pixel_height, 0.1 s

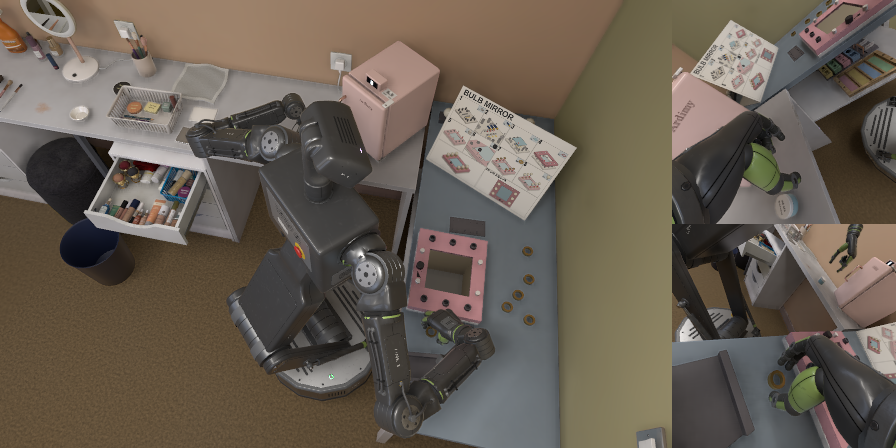R 292 1399 415, -3 100 3, -54 -4 84, 42, tips 15 19 124, 24 75 126, 6 75 125, -10 41 66, -21 39 59. L -30 1303 1019, 0 100 0, -99 0 10, 37, tips 15 -12 124, 15 -82 125, 6 -44 74, -9 -41 66, -21 -39 60. Base. Camera 1441, 0 87 49, 100 0 0

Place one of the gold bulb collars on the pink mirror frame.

R432330028500500500499t500500500i500500500m500500500r500500500l500500499 L326151138t500500500m500500500r500500500l500500500 B500500500
